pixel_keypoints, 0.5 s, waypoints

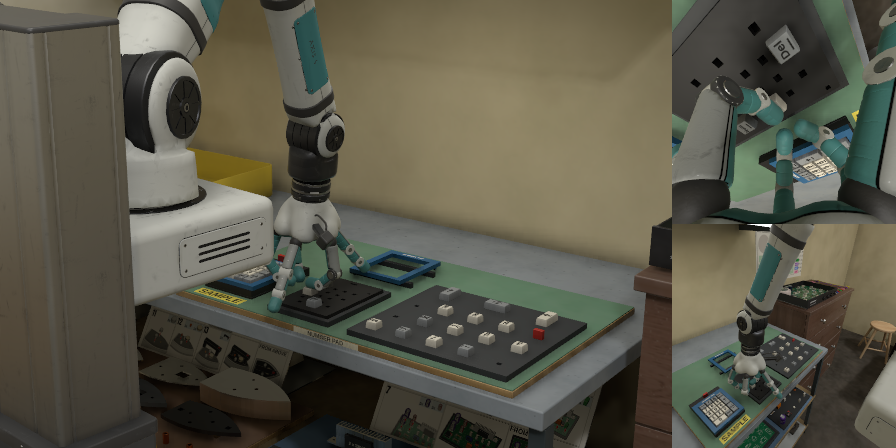R -52 97 1756, -9 93 36, -78 -29 55, 18, tips 0 -15 129, 111 -36 131, 11 15 133, -10 15 133, -112 -36 130. Base. Camera 640, 0 -96 -29

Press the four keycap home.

R486465489490579488469567490t500495506i501500499m500500500r500500500l499500499 B500500500
